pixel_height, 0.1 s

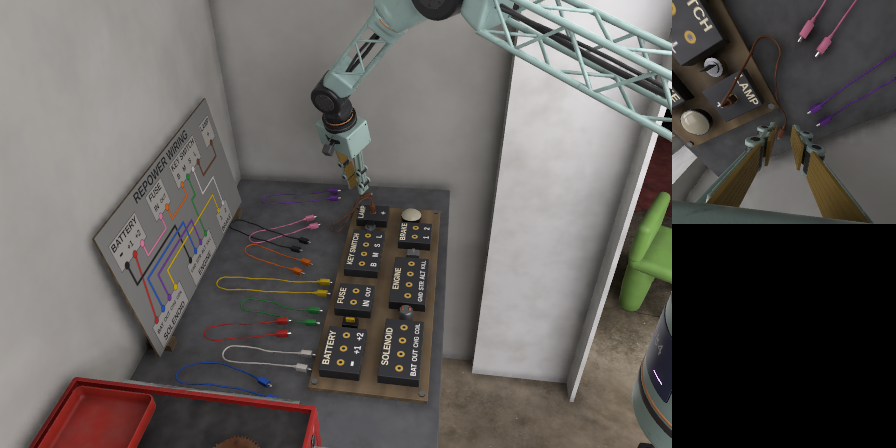R 9 955 1429, 16 96 22, -72 -4 69, 29. Base. Camera 1027, -3 61 79, 100 6 0

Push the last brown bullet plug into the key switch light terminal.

R360181067498522504500 B500500500
